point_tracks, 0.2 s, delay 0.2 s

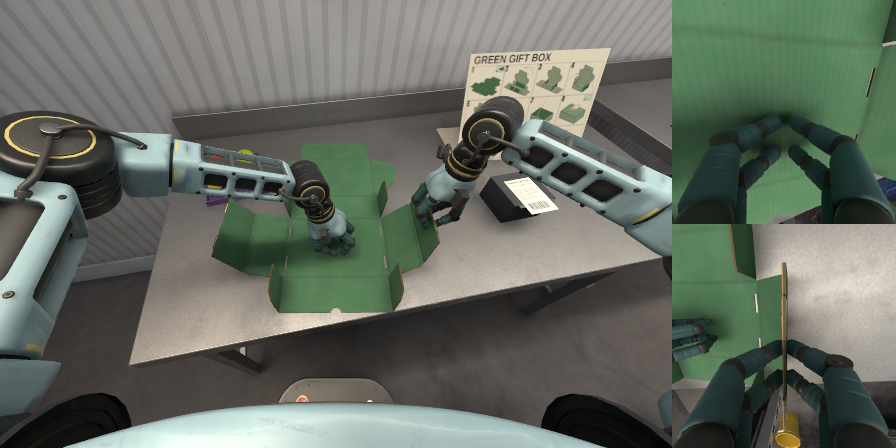R 196 -14 546, -15 58 80, 99 8 13, 0, tips 19 -5 130, 19 8 131, -19 8 130, -19 -5 130. L 5 53 631, 26 56 79, 97 -16 -20, 7, tips 19 13 131, 19 -11 130, -19 -11 130, -19 13 131. Base. Head 0 54. Camera 562, 0 -59 -81
0: (455.4, 175.5, 0.450)
1: (421.6, 216.0, 0.545)
2: (430.4, 216.8, 0.547)
3: (0.019, -0.005, 0.130)
4: (0.019, 0.008, 0.131)
5: (-0.019, 0.008, 0.130)
6: (-0.019, -0.005, 0.130)
10: (322.7, 216.2, 0.537)
11: (342.2, 243.6, 0.628)
12: (331.6, 245.2, 0.634)
13: (0.019, 0.013, 0.131)
14: (0.019, -0.011, 0.130)
15: (-0.019, -0.011, 0.130)
16: (-0.019, 0.013, 0.131)
base: (0.000, 0.000, 0.000)
head: (0.002, 0.943)

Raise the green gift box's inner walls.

0: (450.9, 168.8, 0.439)
1: (419.6, 211.4, 0.535)
2: (428.7, 211.9, 0.537)
4: (0.019, 0.009, 0.130)
5: (-0.019, 0.009, 0.130)
6: (-0.019, -0.006, 0.130)
10: (322.8, 218.9, 0.544)
11: (344.8, 245.5, 0.634)
12: (329.3, 247.7, 0.642)
14: (0.019, -0.023, 0.135)
15: (-0.019, -0.024, 0.135)
